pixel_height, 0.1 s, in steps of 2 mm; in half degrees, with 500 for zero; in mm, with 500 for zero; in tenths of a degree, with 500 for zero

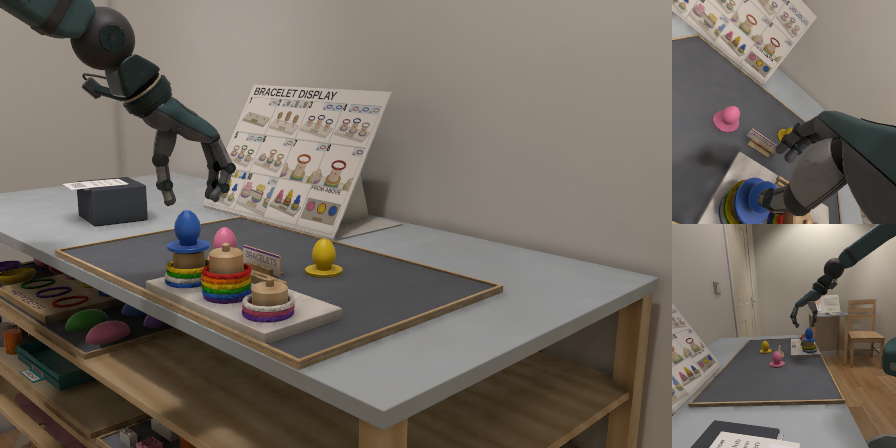R -201 190 1001, 0 100 0, 82 0 57, 48, tips 15 16 124, 24 79 126, 6 78 125. Base. Camera 1135, 0 23 97, 100 0 0

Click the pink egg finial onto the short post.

R201193468500493500501t500500500i500500500m501500500 B500500500
